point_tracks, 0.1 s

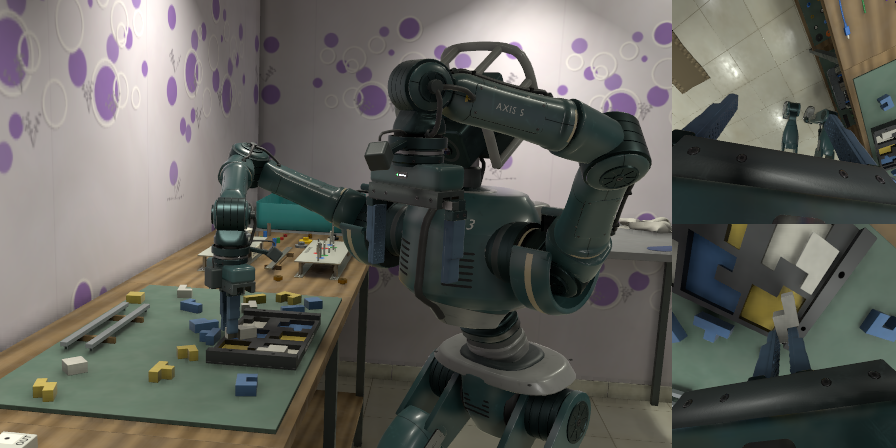R -198 188 1386, -4 98 17, 56 16 -81, 12. L 91 46 898, -3 99 17, -66 -15 74, 110. Base. Camera 499, 3 -99 -17
0: (229.5, 261.2, 1.366)
1: (224.6, 321.9, 1.399)
2: (232.5, 326.6, 1.373)
10: (415.4, 161.8, 0.878)
11: (372.8, 251.9, 0.946)
12: (452.2, 272.0, 0.850)
base: (0.000, 0.000, 0.000)

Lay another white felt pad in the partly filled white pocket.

0: (251.8, 259.0, 1.389)
1: (250.2, 318.5, 1.425)
2: (251.9, 323.4, 1.396)
10: (415.5, 161.5, 0.878)
11: (372.9, 251.6, 0.946)
12: (452.2, 271.7, 0.850)
